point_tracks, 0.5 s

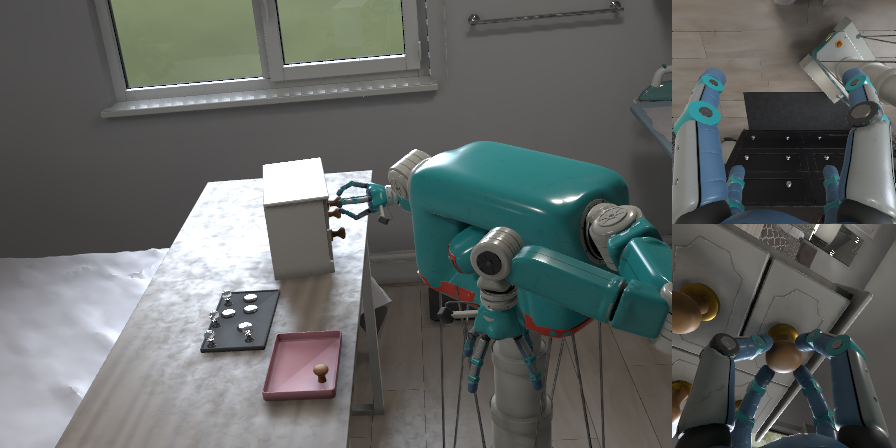R 15 -62 2298, -99 13 -4, -12 -99 -10, 33, tips 0 -24 123, 23 0 122, 0 23 122, -23 0 122. L 279 240 1380, 11 91 41, -65 -25 72, 126, tips 0 73 123, 73 0 123, 0 -73 123, -73 0 123. Base. Camera 1065, -11 -91 -41
0: (382.7, 195.3, 2.303)
1: (341.6, 210.1, 2.301)
2: (339.3, 191.4, 2.296)
3: (0.000, -0.024, 0.123)
4: (0.023, 0.000, 0.122)
5: (0.000, 0.023, 0.122)
6: (-0.023, 0.000, 0.122)
10: (498.3, 303.9, 1.331)
11: (467.4, 350.2, 1.433)
12: (536.1, 382.5, 1.327)
13: (0.000, 0.073, 0.123)
14: (0.073, 0.000, 0.123)
15: (0.000, -0.073, 0.123)
16: (-0.073, 0.000, 0.123)
base: (0.000, 0.000, 0.000)

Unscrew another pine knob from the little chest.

0: (383.2, 195.3, 2.304)
1: (342.2, 206.2, 2.272)
2: (339.7, 195.8, 2.325)
3: (0.000, -0.028, 0.123)
4: (0.028, 0.000, 0.123)
5: (0.000, 0.027, 0.123)
6: (-0.027, 0.000, 0.123)
10: (498.6, 304.0, 1.331)
11: (467.6, 350.2, 1.433)
12: (536.4, 382.5, 1.327)
